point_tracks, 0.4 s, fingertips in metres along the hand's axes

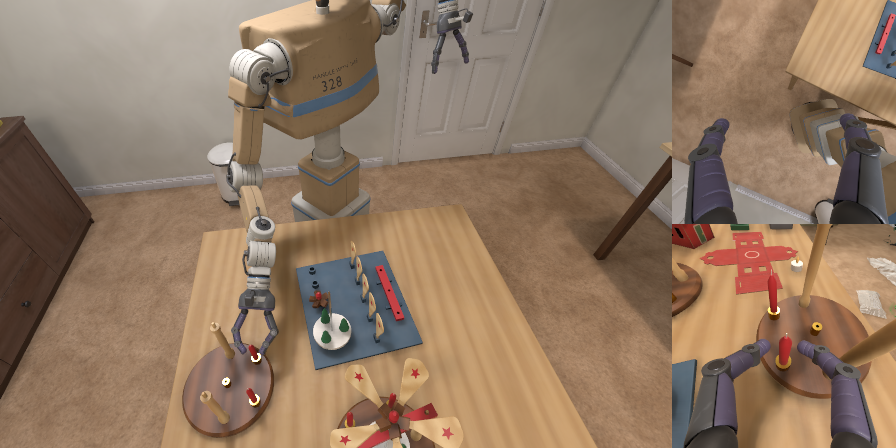R -208 311 873, -6 99 -15, -100 -4 8, 31, tips 0 -24 146, 0 23 146. L 375 -523 1139, 20 87 45, -83 40 -40, 126, tips 0 75 146, 0 -74 147. Base. Camera 920, -3 -70 -71
0: (256.3, 298.5, 0.891)
1: (262.0, 348.1, 0.871)
2: (242.0, 346.7, 0.875)
3 thumb: (0.000, -0.024, 0.146)
4 index: (0.000, 0.023, 0.146)
10: (447.9, 21.4, 1.085)
11: (434.0, 67.9, 1.110)
12: (465.1, 58.1, 1.168)
13 thumb: (0.000, 0.075, 0.146)
14 index: (0.000, -0.074, 0.147)
base: (0.000, 0.000, 0.000)

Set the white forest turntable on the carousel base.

0: (256.2, 296.3, 0.891)
1: (261.7, 345.9, 0.871)
2: (242.2, 344.5, 0.875)
3 thumb: (0.000, -0.022, 0.146)
4 index: (0.000, 0.022, 0.147)
10: (447.9, 21.4, 1.085)
11: (434.0, 67.9, 1.110)
12: (465.1, 58.2, 1.168)
